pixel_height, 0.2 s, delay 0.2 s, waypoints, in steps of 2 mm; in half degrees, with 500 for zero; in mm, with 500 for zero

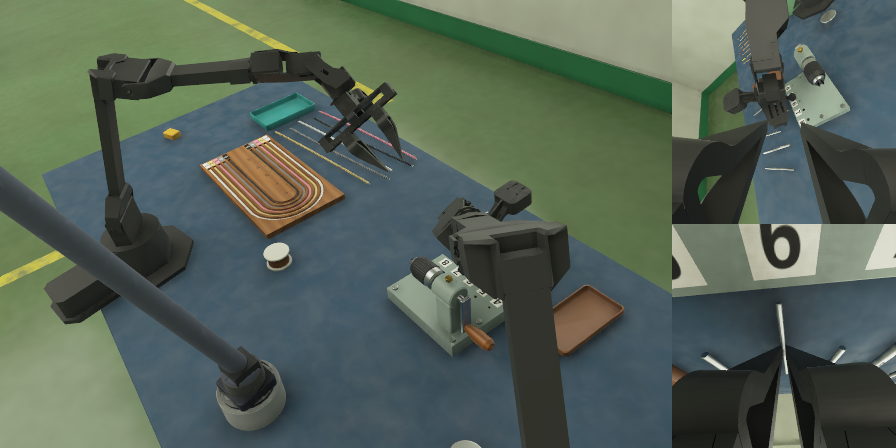R 183 745 746, 44 86 27, -52 0 85, 3. L 7 529 809, 53 69 -49, -83 53 -14, 30. Camera 1581, -10 62 77, 99 16 0

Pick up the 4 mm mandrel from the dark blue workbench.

R502251438496489503497 L390159526499500501500
